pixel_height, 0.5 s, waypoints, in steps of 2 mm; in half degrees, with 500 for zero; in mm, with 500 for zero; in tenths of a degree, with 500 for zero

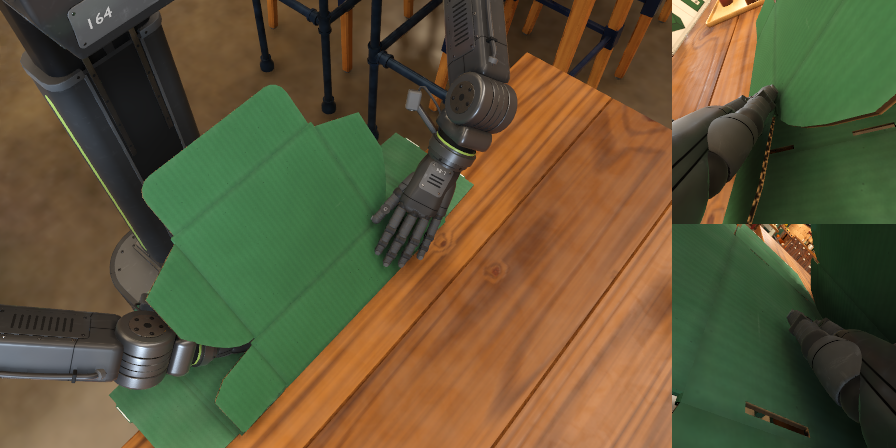R -117 787 296, 27 95 13, 85 -30 44, 25, tips 46 87 62, 22 120 81, 4 129 85, -15 122 82, -34 103 72. L 76 733 457, -26 95 17, 39 -6 92, 23, tips 45 -89 61, 22 -121 80, 4 -129 86, -15 -121 81, -34 -105 70. Base. Camera 1532, -2 86 51, 100 2 0

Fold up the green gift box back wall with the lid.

R287323367499500505484i501497503m496478517r503497502 L416204396498501495498t503503502i499508509m500500500 B500500500
